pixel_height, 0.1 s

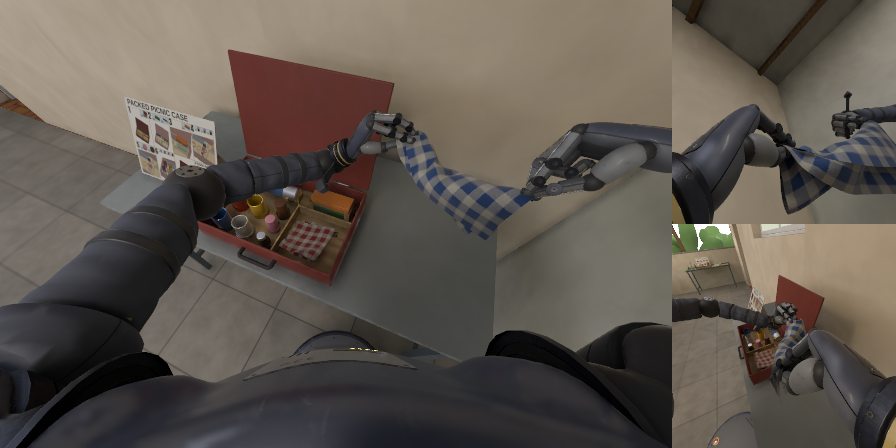R 276 242 208, -63 75 -23, -42 -8 90, 0, tips 16 43 122, 24 46 124, 5 38 120, -10 43 56, -22 42 51. L 147 293 388, 96 -9 -26, 7 99 -8, 0, tips 13 -41 125, 24 -47 125, 7 -52 126, -10 -43 56, -22 -42 51. Base. Head -3 58. Camera 726, 0 85 53, 100 0 0

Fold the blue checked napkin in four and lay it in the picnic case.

R522200460502500500500t503525486i494485492m499493496r500500500l500500500 L409135435515500505500t507464481i494516492m497519489r499500500l501501501 E500499
